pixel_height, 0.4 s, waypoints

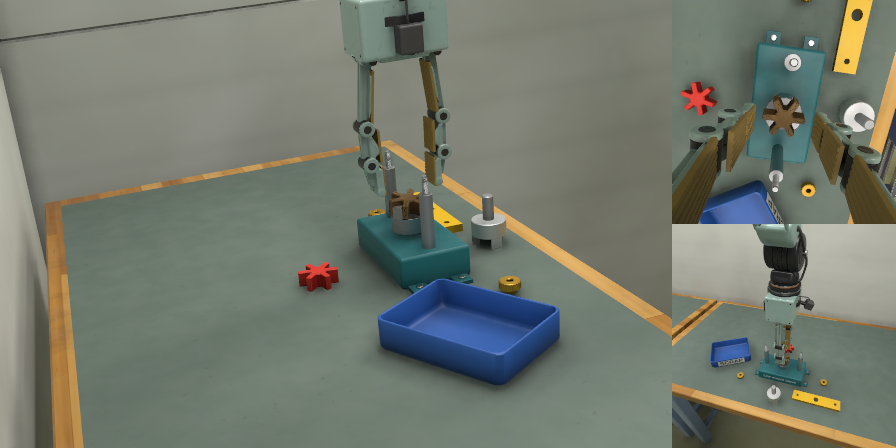R 58 378 1188, 0 100 0, 95 0 30, 69. Camera 510, -3 35 94, 100 10 0

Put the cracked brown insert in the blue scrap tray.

R406191103500500501500
